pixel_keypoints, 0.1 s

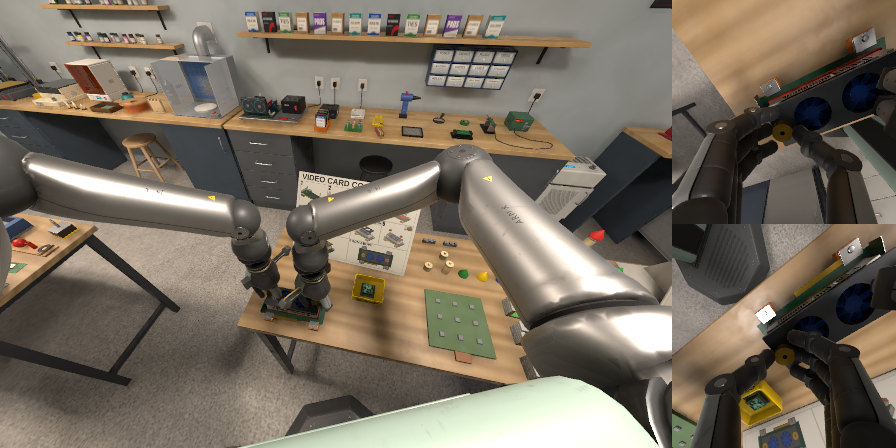R -59 218 638, -2 67 74, -75 -50 44, 21, tips 0 -19 145, 23 13 146, 0 19 147, -23 13 146. L -191 199 657, -3 67 74, 74 51 -44, 21, tips 0 18 145, 23 -14 145, 0 -20 147, -23 -13 145. Base. Head -10 46. Camera 698, 0 -69 -72

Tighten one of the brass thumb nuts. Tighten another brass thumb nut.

R476581502487617504472607497t500498500i500501500m500500500r500501500 L426567502442604504427594498t500500500i500498500m500500500r500498500 B500500500
